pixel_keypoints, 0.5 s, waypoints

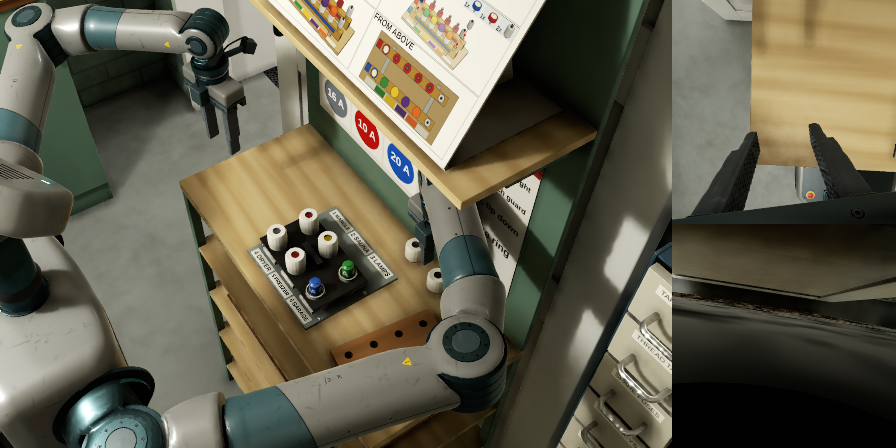R 190 85 1417, 8 60 79, 55 64 -54, 56. L -229 -172 1558, 1 64 77, 71 54 -46, 56. Base. Camera 1202, -1 -64 -77

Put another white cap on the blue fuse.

R602522515587558513613600514 L379305500 B500500500
